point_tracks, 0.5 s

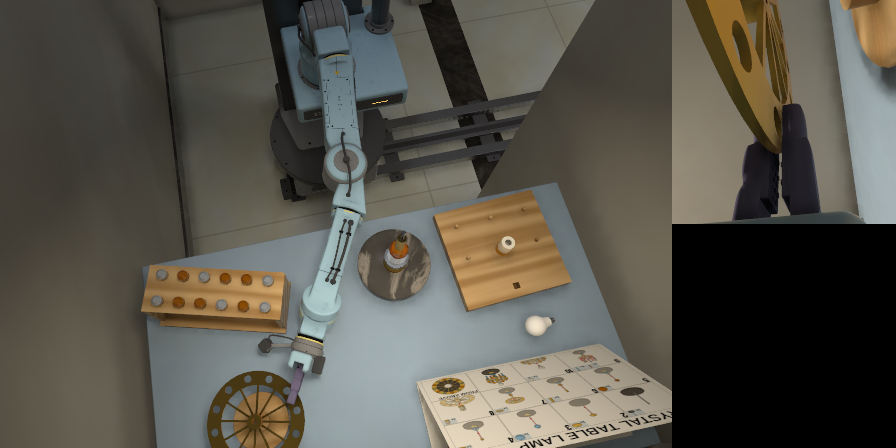R -88 353 1051, -28 91 -31, 2 32 95, 3. Base. Camera 1947, -2 -35 -94
0: (309.0, 338.9, 1.088)
1: (291.1, 396.7, 1.040)
2: (292.2, 396.7, 1.062)
base: (0.000, 0.000, 0.000)

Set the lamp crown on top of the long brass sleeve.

0: (319.7, 326.4, 0.988)
1: (296.3, 388.3, 0.949)
2: (297.9, 388.1, 0.968)
